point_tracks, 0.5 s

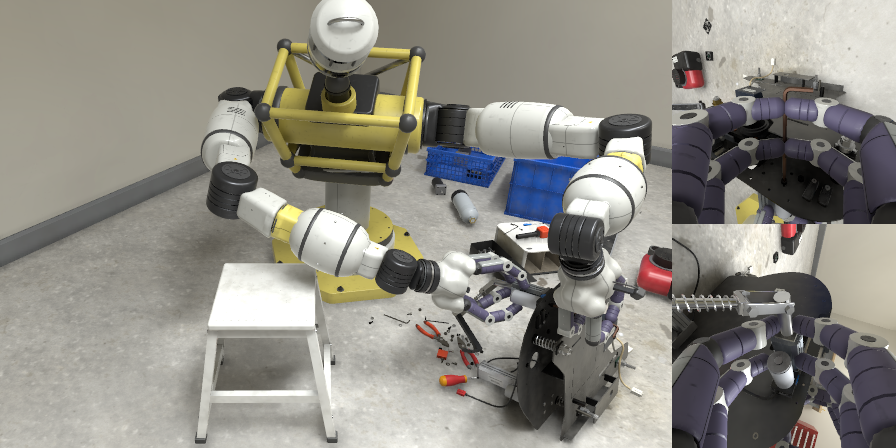R 459 174 1500, 93 17 32, 24 -95 -19, 12, tips 29 -15 234, 29 22 234, -29 28 234, -29 -32 234. L 608 225 1338, 43 60 68, -54 77 -34, 0, tips 29 12 210, 29 -10 211, -29 -10 210, -29 12 210. Camera 1221, 2 -87 -49
0: (471.4, 283.1, 1.462)
1: (508.7, 295.3, 1.503)
2: (512.4, 283.9, 1.497)
3: (0.029, -0.015, 0.234)
4: (0.029, 0.022, 0.234)
5: (-0.029, 0.028, 0.234)
6: (-0.029, -0.032, 0.234)
10: (589.1, 292.9, 1.257)
11: (594.0, 322.9, 1.335)
12: (597.3, 315.8, 1.341)
13: (0.029, 0.012, 0.210)
14: (0.029, -0.010, 0.211)
15: (-0.029, -0.010, 0.210)
16: (-0.029, 0.012, 0.210)

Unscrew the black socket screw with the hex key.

0: (471.6, 282.9, 1.460)
1: (509.0, 293.4, 1.502)
2: (511.5, 286.2, 1.498)
3: (0.029, 0.005, 0.225)
4: (0.030, -0.023, 0.207)
5: (-0.030, -0.004, 0.222)
6: (-0.030, 0.005, 0.219)
10: (583.5, 298.4, 1.256)
11: (593.2, 322.4, 1.338)
12: (596.4, 314.8, 1.343)
13: (0.030, -0.002, 0.201)
14: (0.029, 0.011, 0.196)
15: (-0.029, 0.011, 0.197)
16: (-0.029, -0.011, 0.197)
